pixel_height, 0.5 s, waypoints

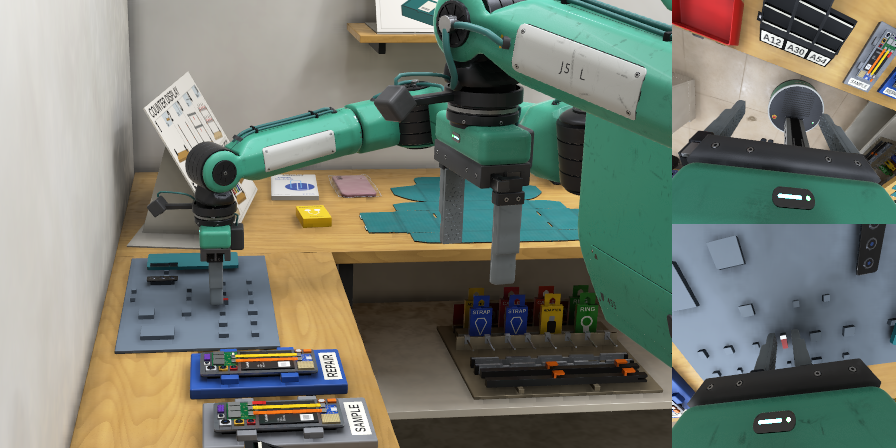R -183 625 1675, 0 100 0, -11 0 99, 22. L 133 317 974, 0 100 0, -28 0 96, 110. Camera 649, 0 29 96, 100 -1 0

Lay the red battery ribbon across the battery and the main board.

R215292026500499500485 L475248333500500500500
